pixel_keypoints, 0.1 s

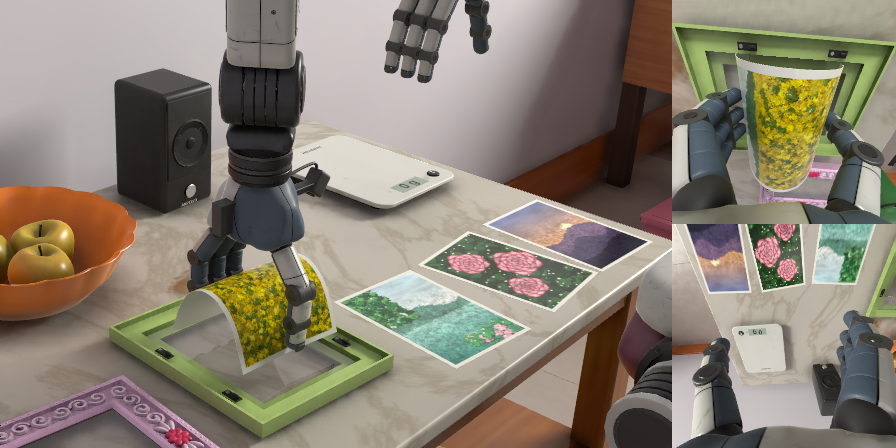R 128 -200 1300, -6 91 42, -64 29 -71, 126, tips 0 -75 145, 23 74 147, 0 74 147, -23 74 147. L -80 87 1112, -6 90 42, 72 33 -61, 92, tips 0 56 145, 23 -54 147, 0 -54 147, -23 -54 147. Camera 598, 5 -91 -42

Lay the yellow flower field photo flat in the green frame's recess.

R619113500 L423467501456663502385602500t500500500i500500500m500501500r500500500
